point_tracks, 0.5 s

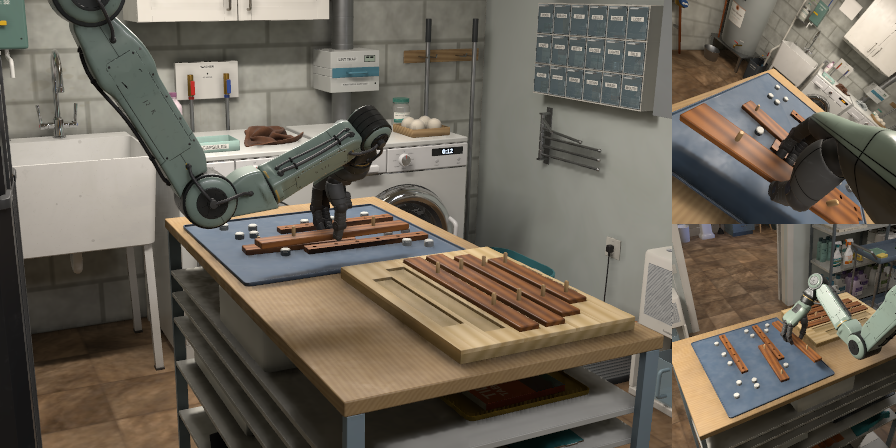R -10 10 1801, 0 96 27, -46 -24 86, 35, tips 19 29 149, 30 83 150, 9 83 150, -13 49 72. Base. Camera 568, 0 -96 -27
0: (330.2, 172.1, 1.769)
1: (336.4, 230.9, 1.778)
2: (324.7, 224.6, 1.825)
3: (0.019, 0.029, 0.149)
4: (0.030, 0.083, 0.150)
5: (0.009, 0.083, 0.150)
6: (-0.013, 0.049, 0.072)
base: (0.000, 0.000, 0.000)

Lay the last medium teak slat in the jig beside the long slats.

0: (376.9, 166.6, 1.729)
1: (378.3, 226.2, 1.744)
2: (374.5, 220.7, 1.782)
3: (0.020, 0.047, 0.145)
4: (0.029, 0.074, 0.148)
5: (0.008, 0.074, 0.147)
6: (-0.013, 0.051, 0.068)
